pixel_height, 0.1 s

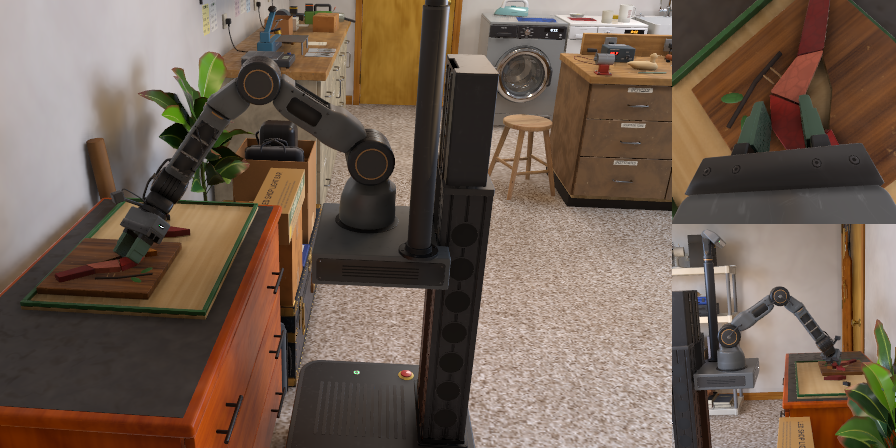R -473 699 1374, -43 67 -61, -81 0 58, 36. Base. Camera 755, 1 41 91, 100 -1 0

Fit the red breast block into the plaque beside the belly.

R127252056500500500515 B500500500
